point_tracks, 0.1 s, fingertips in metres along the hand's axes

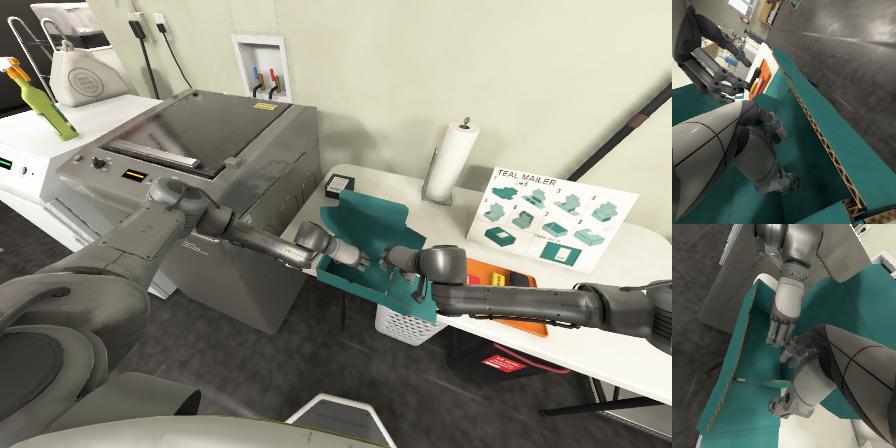R 189 155 698, 18 57 80, -68 -52 52, 59, tips 12 13 134, 25 89 136, 7 89 135, -12 113 131. L 57 149 827, 20 37 91, -93 -21 29, 59, tips 12 -13 134, 24 -88 136, 7 -88 135, -11 -89 131. Base. Head 11 46. Camera 1467, 0 -69 -72
0: (397.1, 255.6, 0.601)
1: (406.3, 281.2, 0.677)
2: (385.4, 265.1, 0.718)
3 thumb: (0.012, 0.013, 0.134)
4 index: (0.025, 0.089, 0.136)
5 middle: (0.007, 0.089, 0.135)
6 ring: (-0.012, 0.113, 0.131)
10: (345.6, 255.5, 0.718)
11: (340.5, 260.5, 0.839)
12: (360.9, 266.1, 0.816)
13 thumb: (0.012, -0.013, 0.134)
14 index: (0.024, -0.088, 0.136)
15 middle: (0.007, -0.088, 0.135)
16 ring: (-0.011, -0.089, 0.131)
base: (0.000, 0.000, 0.000)
head: (0.192, 0.802)

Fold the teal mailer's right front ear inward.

0: (400.3, 264.9, 0.585)
1: (406.5, 289.3, 0.666)
2: (388.1, 269.2, 0.706)
4 index: (0.025, 0.088, 0.136)
5 middle: (0.006, 0.090, 0.135)
6 ring: (-0.011, 0.114, 0.131)
10: (345.4, 257.3, 0.725)
11: (340.4, 261.8, 0.845)
12: (360.6, 267.4, 0.823)
15 middle: (0.007, -0.088, 0.136)
